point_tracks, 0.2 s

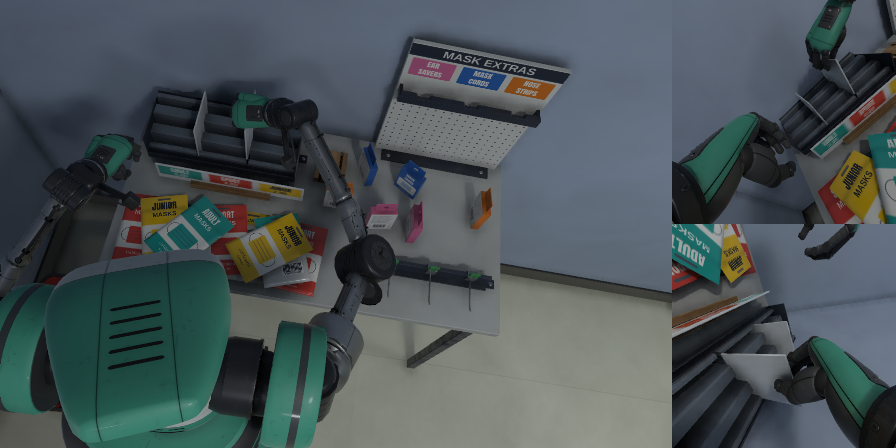R -205 -250 1273, -13 -21 97, -99 -1 -13, 0, tips 15 39 124, 22 54 126, 4 53 124, -12 50 122, -28 50 109. L -441 -127 1152, -10 13 99, -31 94 -16, 20, tips 15 -29 124, 21 -64 125, 4 -64 125, -12 -65 122, -28 -67 110. Base. Camera 2043, 13 -40 -91
0: (246.9, 118.3, 1.157)
1: (252.7, 117.4, 1.274)
2: (244.1, 117.1, 1.272)
3: (0.015, 0.039, 0.124)
4: (0.022, 0.054, 0.126)
5: (0.004, 0.053, 0.124)
6: (-0.012, 0.050, 0.122)
7: (-0.028, 0.050, 0.109)
10: (111.5, 148.5, 1.034)
11: (125.5, 172.3, 1.149)
12: (132.5, 155.2, 1.155)
13: (0.015, -0.029, 0.124)
14: (0.021, -0.064, 0.125)
15: (0.004, -0.064, 0.125)
16: (-0.012, -0.065, 0.122)
17: (-0.028, -0.067, 0.110)
base: (0.000, 0.000, 0.000)

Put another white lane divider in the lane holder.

0: (247.0, 125.4, 1.180)
1: (252.7, 123.9, 1.298)
2: (244.1, 123.6, 1.295)
3: (0.016, 0.056, 0.117)
4: (0.020, 0.043, 0.122)
5: (0.004, 0.050, 0.123)
6: (-0.012, 0.048, 0.121)
7: (-0.028, 0.051, 0.109)
10: (111.5, 148.5, 1.033)
11: (125.6, 172.1, 1.149)
12: (132.4, 155.2, 1.155)
13: (0.015, -0.030, 0.124)
17: (-0.028, -0.067, 0.109)
